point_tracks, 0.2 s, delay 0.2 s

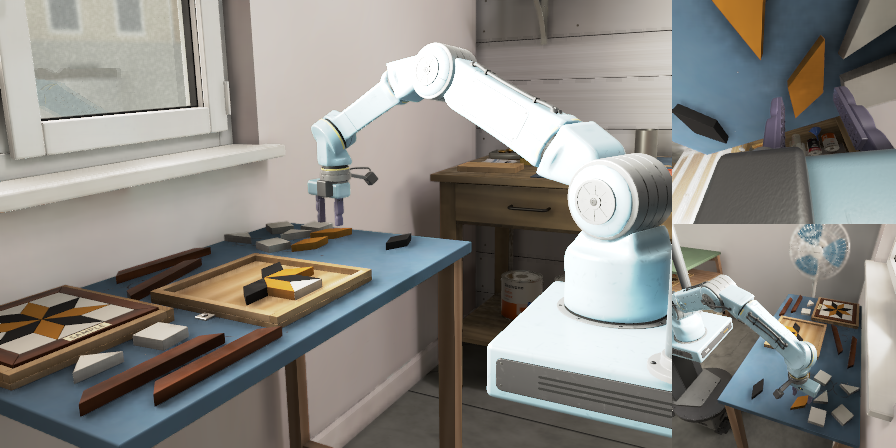R 3 -9 1530, 4 98 22, -66 -14 74, 49. Camera 1146, -4 -98 -22
0: (334.1, 165.9, 1.504)
1: (346.6, 221.0, 1.505)
2: (326.2, 216.9, 1.556)

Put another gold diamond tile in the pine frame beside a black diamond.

0: (334.2, 174.6, 1.510)
1: (344.7, 229.0, 1.516)
2: (328.1, 225.4, 1.557)
